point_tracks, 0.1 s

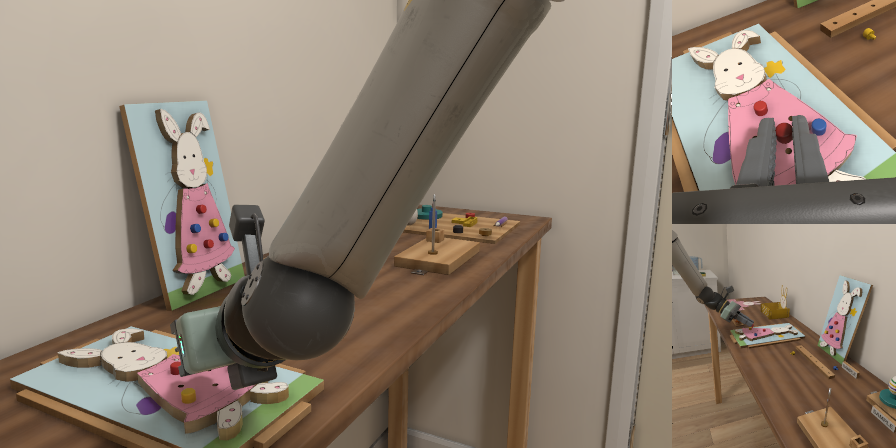R -121 125 609, -43 31 85, 87 -12 48, 12. Camera 1129, -1 -97 -23
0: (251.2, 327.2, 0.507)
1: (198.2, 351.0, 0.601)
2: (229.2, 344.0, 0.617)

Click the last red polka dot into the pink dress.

0: (250.9, 332.3, 0.509)
1: (204.3, 354.0, 0.606)
2: (223.9, 349.5, 0.615)
